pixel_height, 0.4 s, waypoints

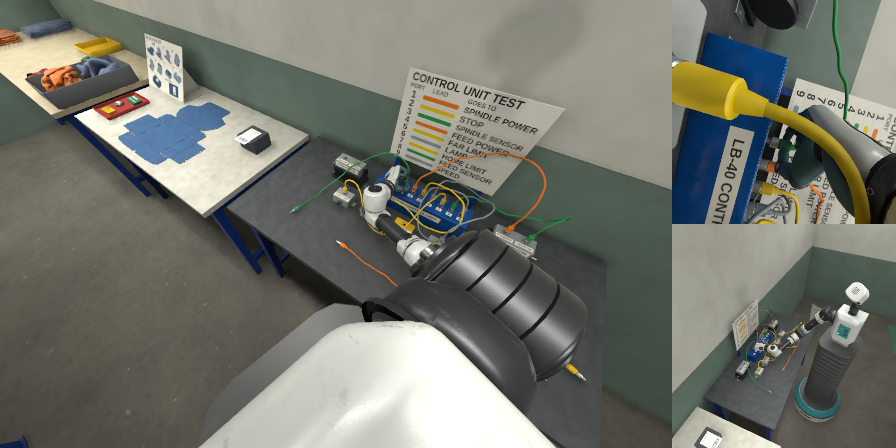R 279 617 626, 91 36 21, -17 -14 98, 3, tips 16 34 106, 18 58 108, 6 45 62, -10 43 56, -22 42 51. Base. Head -39 55. Camera 730, 0 82 57, 100 0 0

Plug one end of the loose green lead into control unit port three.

R407182110501501500497t504525484i505477484m500500499r501500500l500501499 B500500500
